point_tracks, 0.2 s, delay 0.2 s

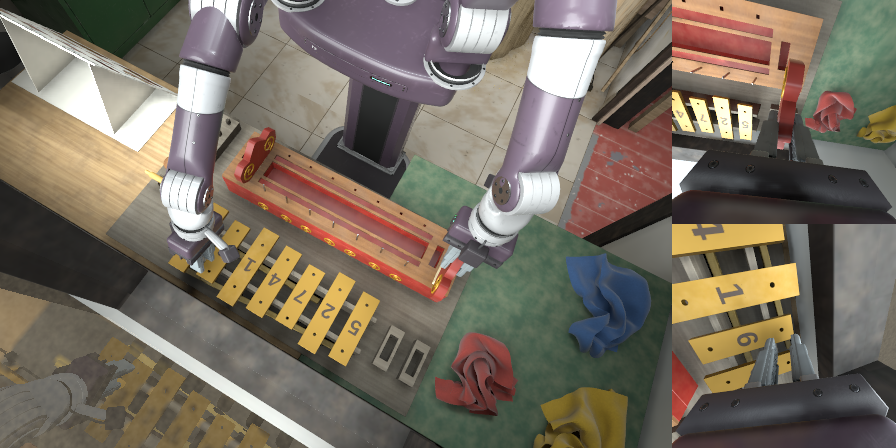R -269 72 793, -17 56 81, -46 68 -57, 21. L 212 70 702, -15 51 85, 87 47 -13, 20. Base. Camera 1675, 5 -35 -93
0: (194.2, 226.2, 0.695)
1: (207.7, 251.6, 0.805)
2: (194.4, 266.6, 0.781)
10: (486.1, 228.4, 0.600)
11: (464.5, 267.7, 0.699)
12: (444.1, 256.9, 0.704)
base: (0.000, 0.000, 0.000)

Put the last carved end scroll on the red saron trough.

0: (194.2, 226.1, 0.696)
1: (207.7, 251.5, 0.805)
2: (194.4, 266.6, 0.781)
10: (479.0, 208.7, 0.649)
11: (454.9, 244.7, 0.750)
12: (445.3, 239.7, 0.753)
